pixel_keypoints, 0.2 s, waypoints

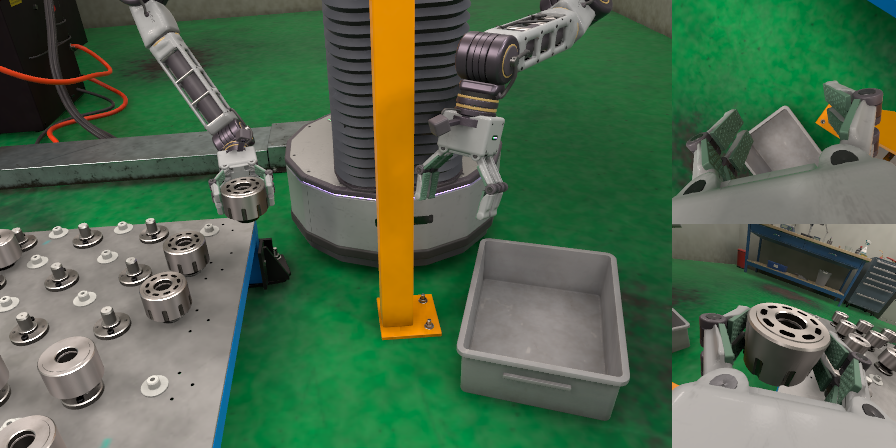R -182 -52 1125, 23 61 -76, -97 18 -15, 88. L 193 -32 917, -15 95 29, -76 -30 57, 99. Camera 901, -7 -85 -53

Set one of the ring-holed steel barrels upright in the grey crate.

R411423466450462469400479461 L633360500
